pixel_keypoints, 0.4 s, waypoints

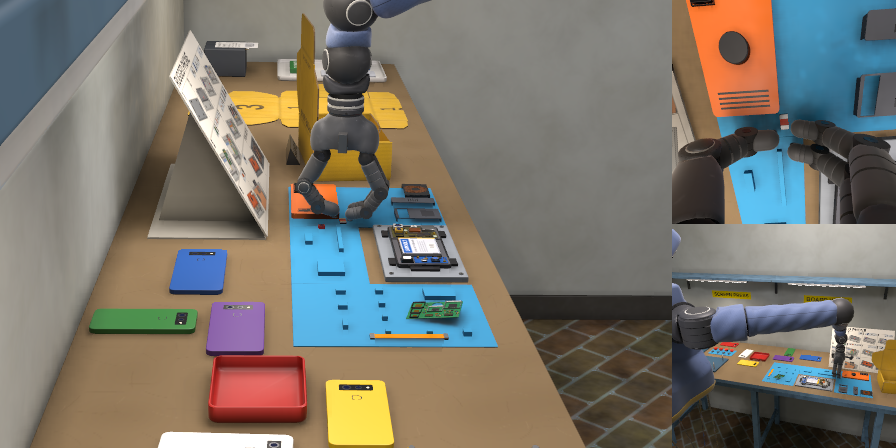R 11 -14 1875, -2 95 33, 100 5 -7, 11, tips 0 -17 158, 15 17 160, -15 15 159. Base. Camera 622, 3 -94 -33

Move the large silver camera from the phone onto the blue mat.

R508376499498479498514480499t500499500i500499500m500500500 B500500500
